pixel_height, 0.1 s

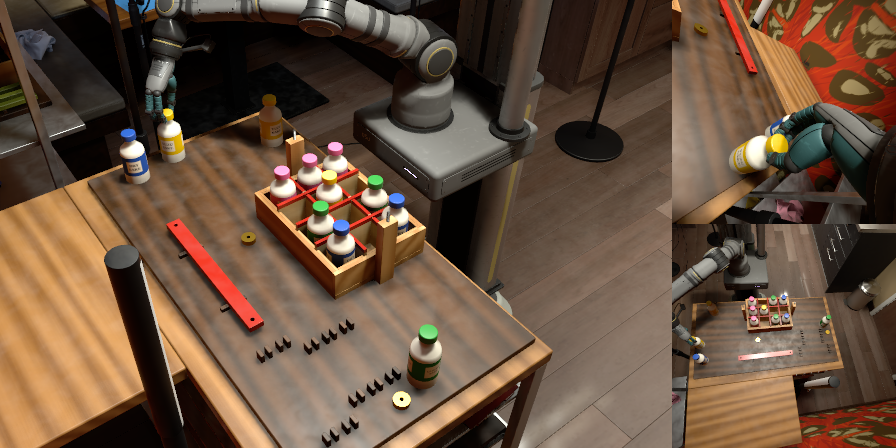R -352 849 1247, 0 100 0, -41 0 -91, 21, tips 13 22 104, 20 56 105, 5 55 105. Base. Camera 977, 0 68 73, 100 0 0

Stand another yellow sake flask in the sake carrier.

R164113128500500500485t503524491i498487495m500490496 B500500500
